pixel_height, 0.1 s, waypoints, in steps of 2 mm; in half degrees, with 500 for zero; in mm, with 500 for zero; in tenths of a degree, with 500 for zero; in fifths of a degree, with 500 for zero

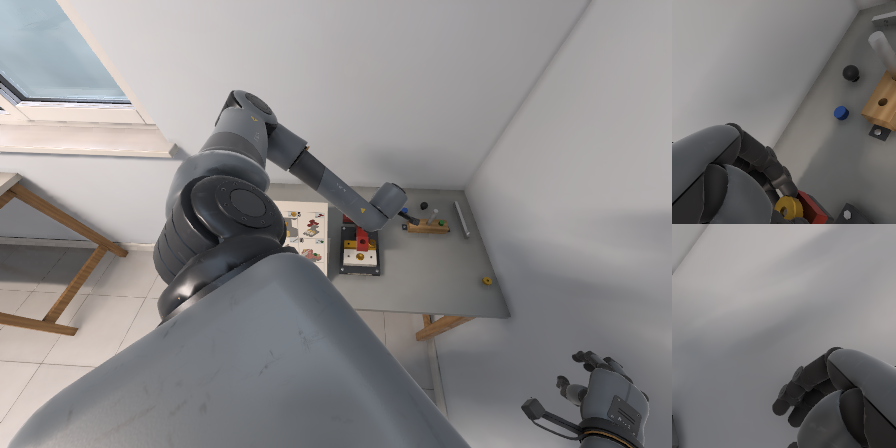R 472 532 14, 37 88 31, 67 -48 56, 36, tips 17 20 123, 26 73 125, 6 73 124, -13 40 66. L 146 610 470, -19 98 7, -34 0 -94, 19, tips 22 -30 123, 25 -65 124, 6 -65 124, -13 -40 61. Base. Head 50 55. Camera 1536, 0 82 57, 100 0 0

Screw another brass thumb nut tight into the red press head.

R574372502500501500501t500499500i500500500m500500500r500500500 L377213463500528500485t495485496i499510497m500506497r500500499 B500500500 E497500
